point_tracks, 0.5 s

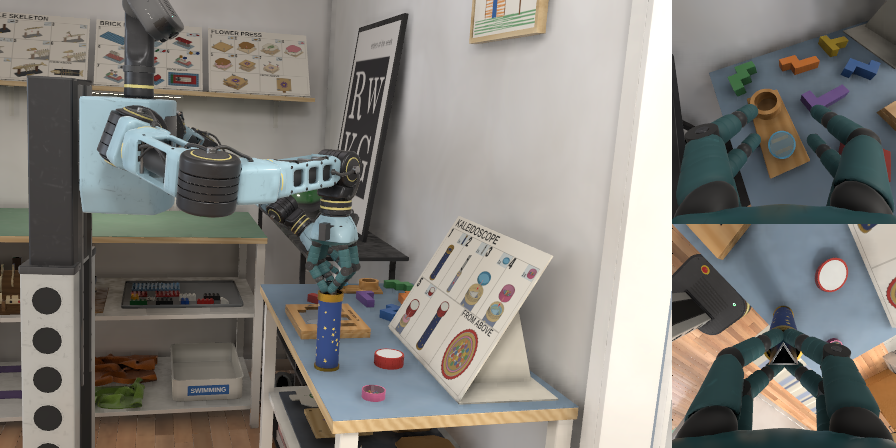R -7 114 1354, -5 98 17, 90 12 -43, 0, tips 19 -8 130, 19 7 131, -19 8 131, -19 -7 131. L 17 104 1935, 74 66 -10, -26 15 -95, 54, tips 19 35 131, 19 -35 131, -19 -35 131, -19 35 131. Camera 501, 5 -98 -17
0: (334.2, 220.5, 1.334)
1: (326.5, 282.2, 1.359)
2: (336.0, 283.8, 1.350)
3: (0.019, -0.008, 0.130)
4: (0.019, 0.007, 0.131)
5: (-0.019, 0.008, 0.131)
6: (-0.019, -0.007, 0.131)
10: (308.6, 231.9, 1.947)
11: (337.9, 264.0, 1.900)
12: (344.7, 258.6, 1.971)
13: (0.019, 0.035, 0.131)
14: (0.019, -0.035, 0.131)
15: (-0.019, -0.035, 0.131)
16: (-0.019, 0.035, 0.131)

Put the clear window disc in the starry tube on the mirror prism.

0: (334.2, 220.4, 1.334)
1: (322.3, 281.3, 1.362)
2: (340.2, 284.4, 1.346)
3: (0.019, -0.017, 0.131)
4: (0.019, 0.018, 0.131)
5: (-0.019, 0.017, 0.131)
6: (-0.019, -0.017, 0.131)
10: (308.6, 231.9, 1.947)
11: (337.9, 264.0, 1.900)
12: (344.7, 258.6, 1.970)
13: (0.019, 0.036, 0.131)
